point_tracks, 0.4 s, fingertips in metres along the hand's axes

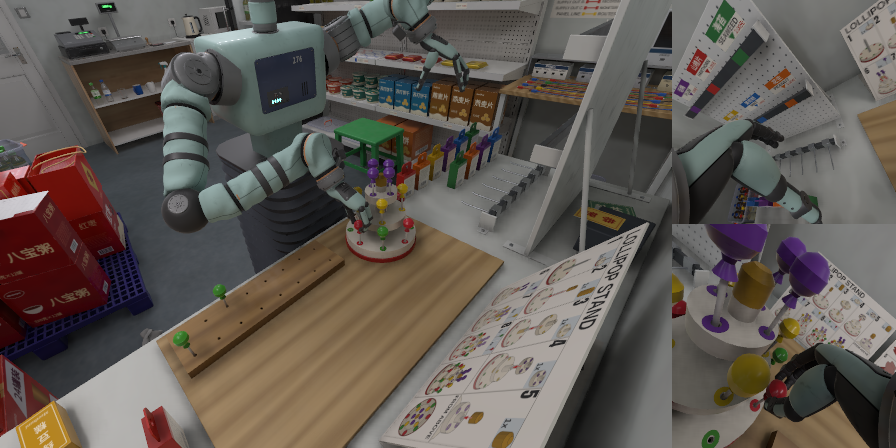R 55 -2 762, 18 72 67, 68 40 -61, 21, tips 13 22 105, 18 56 105, 3 55 106. L 249 -327 763, 7 79 61, -96 -12 26, 81, tips 13 10 103, 18 -89 104, 3 -90 105. Base. Camera 577, -7 -79 -61
0: (350.4, 181.8, 0.682)
1: (351.9, 218.9, 0.775)
2: (364.3, 225.7, 0.750)
3 thumb: (0.013, 0.022, 0.105)
4 index: (0.018, 0.056, 0.105)
5 middle: (0.003, 0.055, 0.106)
10: (446.6, 27.7, 0.690)
11: (417.8, 86.0, 0.776)
12: (461.8, 86.2, 0.749)
13 thumb: (0.013, 0.010, 0.103)
14 index: (0.018, -0.089, 0.104)
15 middle: (0.003, -0.090, 0.105)
base: (0.000, 0.000, 0.000)

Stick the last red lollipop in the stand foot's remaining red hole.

0: (350.3, 183.0, 0.683)
1: (350.4, 219.1, 0.779)
2: (365.7, 227.5, 0.748)
3 thumb: (0.013, 0.015, 0.105)
4 index: (0.018, 0.063, 0.105)
5 middle: (0.003, 0.062, 0.105)
10: (446.5, 27.6, 0.690)
11: (417.7, 86.0, 0.776)
12: (461.7, 86.2, 0.749)
